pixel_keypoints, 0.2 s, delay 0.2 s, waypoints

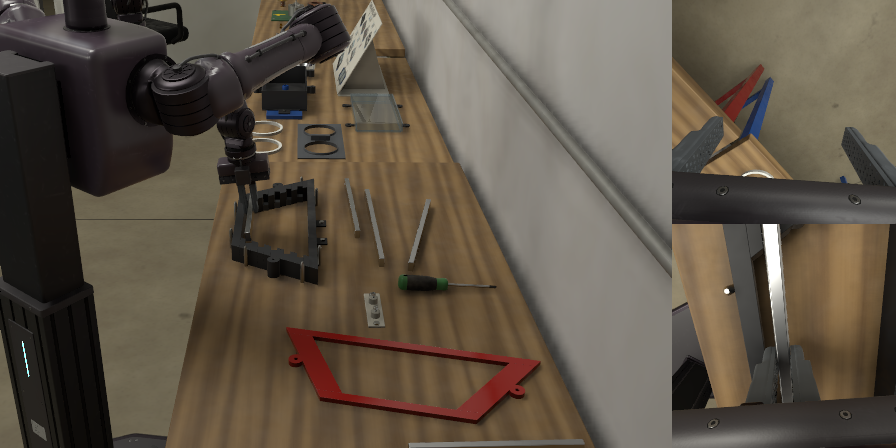R -196 -40 1806, 10 87 48, 99 -10 -2, 11. L -501 -368 2030, 4 87 49, -79 -27 55, 110. Base. Camera 845, 2 -89 -45

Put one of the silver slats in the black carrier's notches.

R406407499409478499419477499 L298217500 B500500500
